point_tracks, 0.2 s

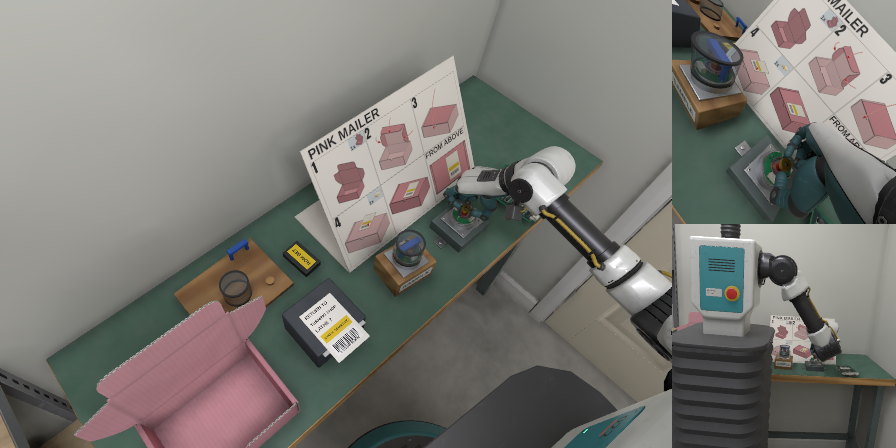R 284 -28 1035, 0 54 84, -85 -44 28, 12, tips 18 28 106, 18 66 108, 6 43 74, -10 40 66, -22 39 58. Base. Camera 1738, 1 -54 -84
0: (478.8, 176.5, 0.933)
1: (471.3, 213.6, 1.030)
2: (457.9, 207.3, 1.039)
3: (0.018, 0.028, 0.106)
4: (0.018, 0.066, 0.108)
5: (0.006, 0.043, 0.074)
6: (-0.010, 0.040, 0.066)
7: (-0.022, 0.039, 0.058)
base: (0.000, 0.000, 0.000)

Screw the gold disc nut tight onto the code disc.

0: (478.3, 175.6, 0.934)
1: (471.2, 210.7, 1.034)
2: (456.6, 209.2, 1.036)
4: (0.018, 0.065, 0.108)
5: (0.006, 0.043, 0.073)
7: (-0.021, 0.039, 0.060)
